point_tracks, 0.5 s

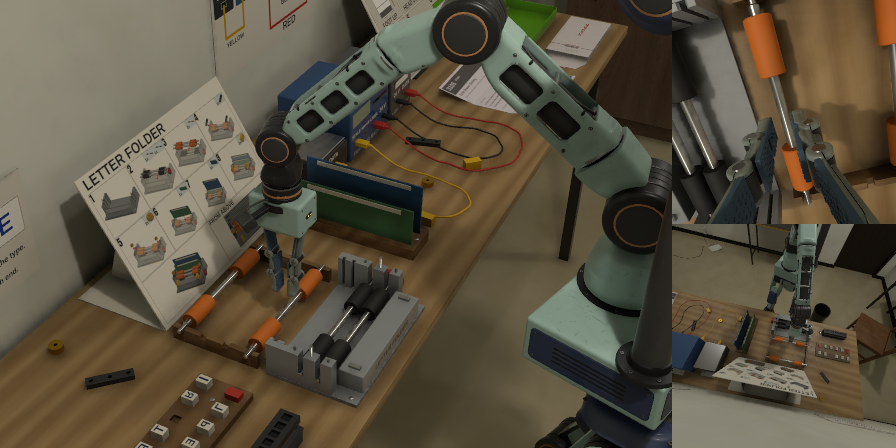R -86 97 1688, 0 81 58, -89 -27 37, 18. Base. Camera 1150, 0 -81 -58
0: (282.5, 222.6, 1.618)
1: (294.2, 283.2, 1.680)
2: (274.7, 276.7, 1.695)
base: (0.000, 0.000, 0.000)

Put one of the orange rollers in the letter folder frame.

0: (283.3, 229.1, 1.625)
1: (298.3, 290.4, 1.685)
2: (271.7, 281.3, 1.704)
